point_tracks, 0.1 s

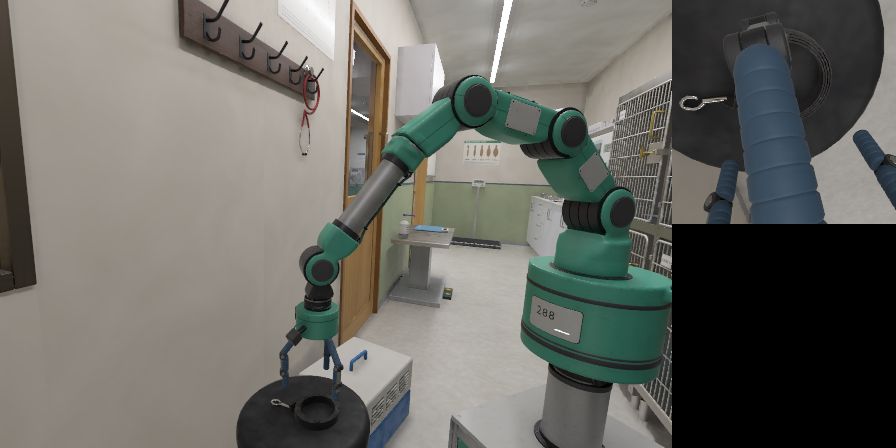R -49 388 817, -3 99 15, 98 0 19, 128. Camera 1148, 3 -99 -15
0: (315.9, 336.9, 0.799)
1: (283.8, 386.2, 0.803)
2: (344.6, 380.9, 0.831)

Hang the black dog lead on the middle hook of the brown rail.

0: (317.9, 348.2, 0.807)
1: (285.9, 397.0, 0.810)
2: (346.1, 391.5, 0.839)
